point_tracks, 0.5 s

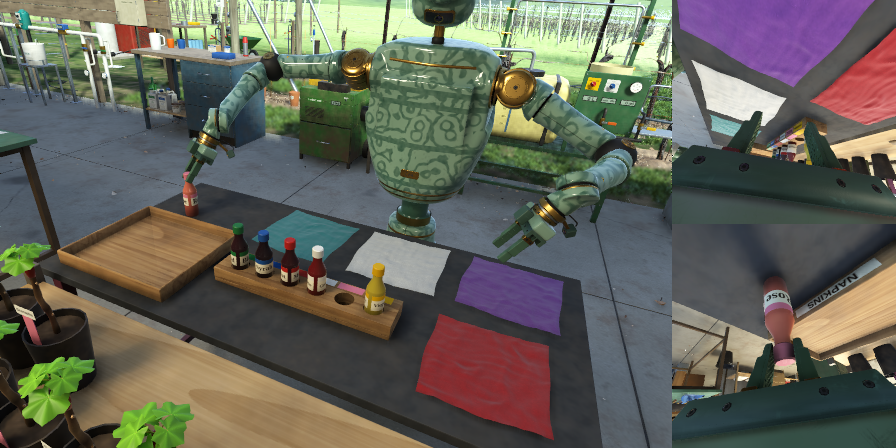R -480 -152 1339, -51 85 9, 58 42 -70, 26. L 398 61 995, -61 65 46, -17 46 -87, 59. Base. Camera 666, 5 -88 -48
0: (204.9, 143.9, 1.328)
1: (184.7, 173.8, 1.355)
2: (189.4, 178.7, 1.323)
10: (542.2, 215.7, 0.940)
11: (503.4, 257.2, 0.961)
12: (497.6, 240.2, 1.030)
base: (0.000, 0.000, 0.000)

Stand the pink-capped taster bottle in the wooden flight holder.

0: (209.6, 132.3, 1.302)
1: (189.3, 163.6, 1.325)
2: (193.8, 167.5, 1.299)
